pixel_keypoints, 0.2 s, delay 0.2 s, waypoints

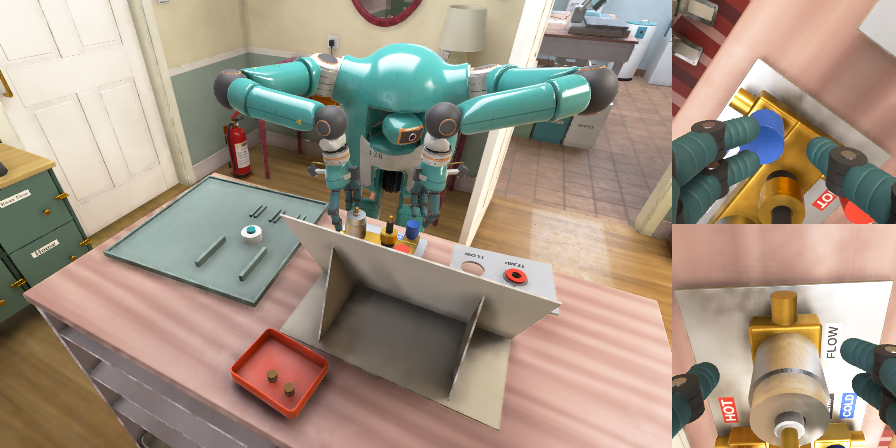R 25 -22 903, 15 83 54, 40 -55 73, 76, tips 0 -48 146, 12 41 147, -12 49 147. L 208 -18 869, -3 81 59, 16 59 -79, 27, tips 0 22 145, 12 -23 146, -12 -22 147. Base. Camera 1460, 1 -80 -60

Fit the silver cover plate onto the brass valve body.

R531406429534493427544463431t500503500i500501499m500495500 L646411415633501397621467444t500522500i500480500m500479500 B500500500
